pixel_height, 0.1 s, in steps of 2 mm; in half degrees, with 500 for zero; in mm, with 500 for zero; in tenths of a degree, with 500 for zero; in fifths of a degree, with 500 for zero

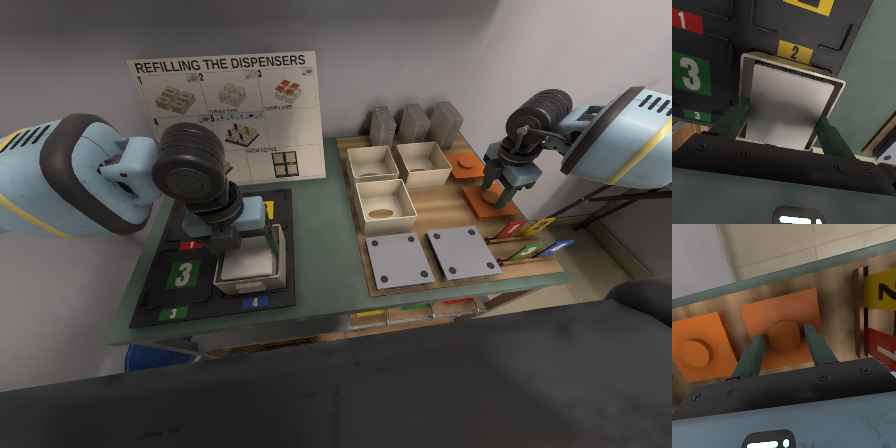R 397 419 386, 20 98 3, 13 0 -99, 55. L -169 384 209, 0 100 -1, 99 0 15, 88. Base. Head -8 55. Camera 1303, 0 82 57, 100 0 0

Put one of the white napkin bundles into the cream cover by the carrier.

R492193442500500500474 L249250456500500499510 B500500500
